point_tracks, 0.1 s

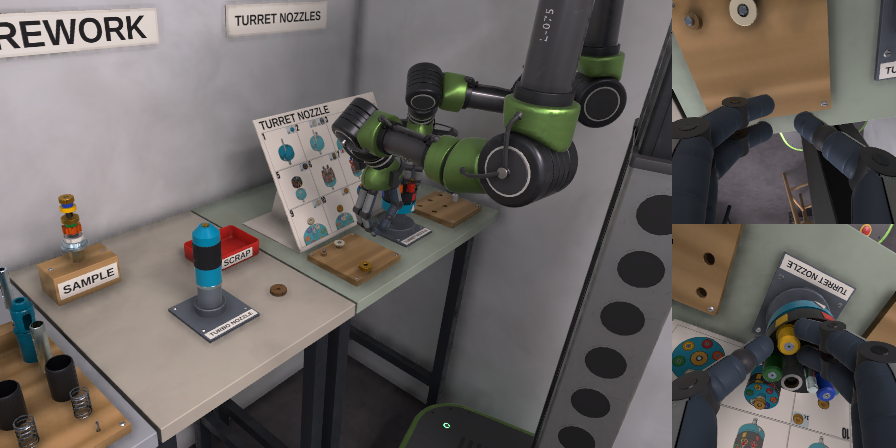R 181 -111 1251, -6 89 46, -20 44 -88, 16, tips 0 -17 146, 12 16 147, -12 17 147. L 87 2 1113, -6 89 46, 83 -21 51, 15, tips 0 16 145, 12 -16 146, -12 -16 147. Base. Camera 602, 6 -89 -46
0: (418.7, 125.9, 1.196)
1: (412.8, 172.9, 1.266)
2: (411.6, 178.5, 1.235)
3: (0.000, -0.017, 0.146)
4: (0.012, 0.016, 0.147)
5: (-0.012, 0.017, 0.147)
10: (382.1, 170.4, 1.058)
11: (383.2, 222.4, 1.122)
12: (369.8, 225.9, 1.104)
13: (0.000, 0.016, 0.145)
14: (0.012, -0.016, 0.146)
15: (-0.012, -0.016, 0.147)
base: (0.000, 0.000, 0.000)

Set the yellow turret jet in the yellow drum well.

0: (419.9, 119.1, 1.189)
1: (413.9, 166.3, 1.262)
2: (412.6, 172.6, 1.226)
3: (0.000, -0.020, 0.146)
4: (0.012, 0.019, 0.147)
5: (-0.012, 0.023, 0.148)
10: (382.0, 170.5, 1.058)
11: (383.1, 222.4, 1.122)
12: (369.7, 226.0, 1.104)
13: (0.000, 0.017, 0.145)
14: (0.012, -0.016, 0.147)
15: (-0.012, -0.015, 0.147)
